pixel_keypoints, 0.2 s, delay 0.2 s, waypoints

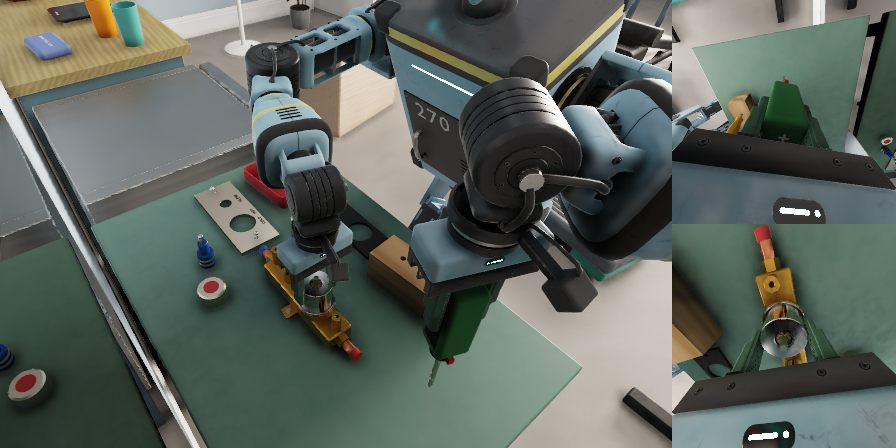R -34 108 744, -3 72 70, -79 41 -45, 56. L 125 91 456, -1 72 70, -96 19 -20, 42. Base. Camera 1517, 2 -72 -69

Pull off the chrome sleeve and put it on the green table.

R478475436496544442461573443 L646507498596636501639621495 B500500500
